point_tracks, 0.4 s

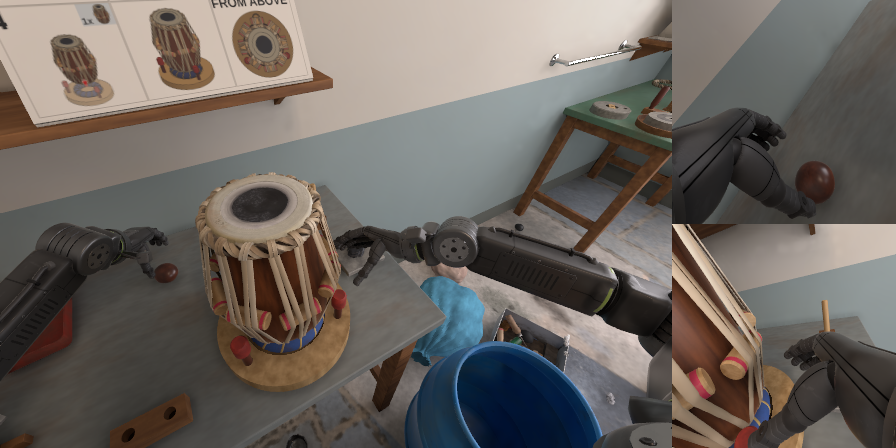R 21 71 551, -76 63 17, -37 -63 68, 81, tips 13 -11 103, 18 89 104, 3 90 105, -10 90 102, -24 88 85. L -403 75 640, -2 63 77, 10 77 -63, 72, tips 12 3 105, 18 -82 105, 3 -81 105, -10 -82 102, -23 -79 90. Base. Head -14 43. Camera 1289, 0 -73 -68
0: (395.2, 220.8, 0.531)
1: (356.9, 279.7, 0.516)
2: (336.1, 242.1, 0.585)
3: (0.013, -0.011, 0.103)
4: (0.018, 0.089, 0.104)
5: (0.003, 0.090, 0.105)
6: (-0.010, 0.090, 0.102)
7: (-0.024, 0.088, 0.085)
10: (126.9, 222.2, 0.547)
11: (149.6, 274.2, 0.611)
12: (161.9, 239.6, 0.669)
13: (0.012, 0.003, 0.105)
14: (0.018, -0.082, 0.105)
15: (0.003, -0.081, 0.105)
16: (-0.010, -0.082, 0.102)
17: (-0.023, -0.079, 0.090)
base: (0.000, 0.000, 0.000)
head: (-0.245, 0.748)

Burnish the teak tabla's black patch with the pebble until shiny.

0: (395.2, 220.8, 0.531)
1: (356.9, 279.6, 0.517)
2: (336.2, 242.1, 0.585)
5: (0.003, 0.089, 0.106)
7: (-0.024, 0.088, 0.086)
10: (124.9, 225.3, 0.552)
11: (144.4, 275.3, 0.618)
12: (168.0, 242.8, 0.672)
13: (0.012, 0.000, 0.105)
14: (0.018, -0.079, 0.106)
15: (0.003, -0.080, 0.105)
16: (-0.010, -0.080, 0.102)
17: (-0.023, -0.082, 0.089)
